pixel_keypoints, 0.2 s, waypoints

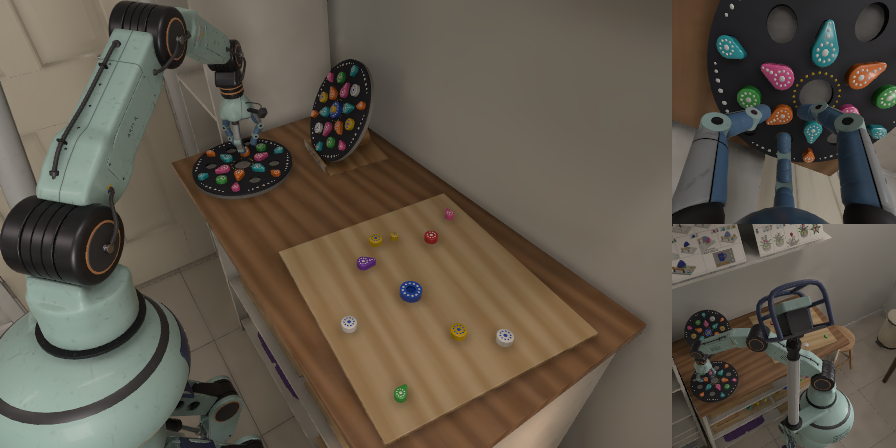R -259 -225 1293, 6 75 66, -86 37 -34, 37, tips 0 -26 146, 23 13 146, -23 13 146. Base. Camera 721, -5 -75 -66

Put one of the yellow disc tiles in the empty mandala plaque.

R418332450437387452413396455t500498500i501501500m499501500 B500500500
